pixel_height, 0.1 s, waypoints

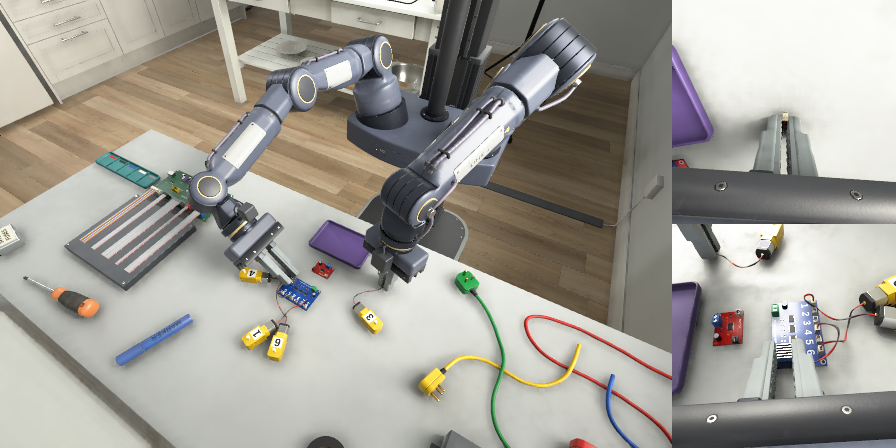R -98 590 392, 67 61 -43, -54 0 -84, 13. L 96 597 379, -7 100 -6, 67 0 -74, 5. Camera 610, 0 74 67, 100 1 0

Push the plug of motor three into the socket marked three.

R288276011502500501495 L375275031490496507498
